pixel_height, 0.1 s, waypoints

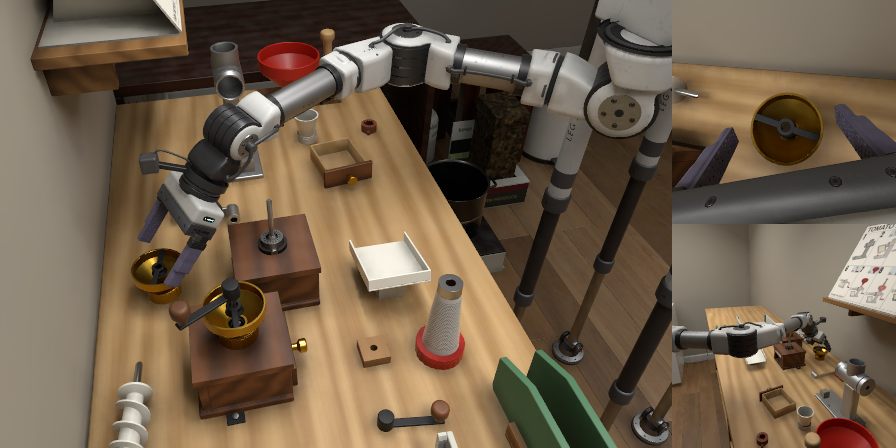R -270 637 660, -54 77 -35, -54 0 84, 105. Camera 714, 0 66 75, 100 0 0

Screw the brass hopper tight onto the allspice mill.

R159268052500500500500
